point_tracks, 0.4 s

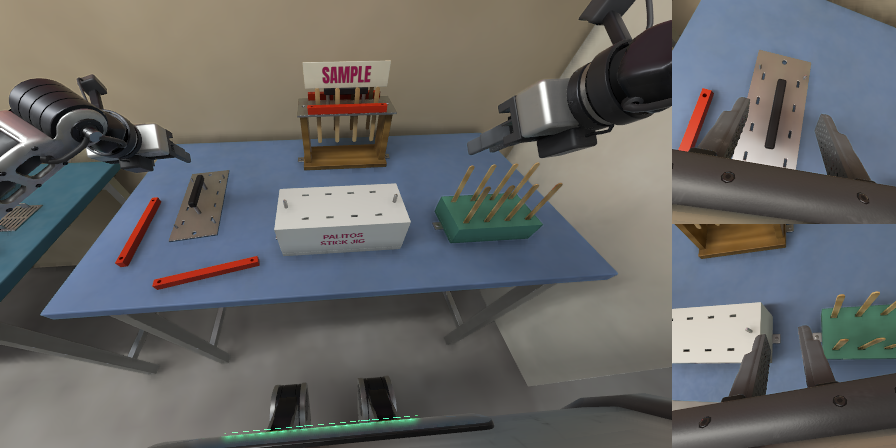R 230 -121 341, -19 3 98, 97 -16 19, 29. L -366 -141 486, -13 -3 99, 98 -15 12, 65. Base. Head -4 50. Camera 445, 0 -64 -76
0: (588.6, 98.3, 0.223)
1: (472.6, 145.3, 0.336)
2: (499.4, 142.2, 0.345)
10: (120.7, 138.8, 0.367)
11: (186.8, 155.8, 0.491)
12: (144.9, 160.1, 0.481)
base: (0.000, 0.000, 0.000)
head: (-0.069, 0.871)

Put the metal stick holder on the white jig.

0: (582.5, 107.9, 0.232)
1: (479.6, 150.7, 0.351)
2: (509.3, 149.4, 0.353)
10: (120.8, 138.8, 0.367)
11: (186.8, 155.7, 0.491)
12: (144.9, 160.1, 0.481)
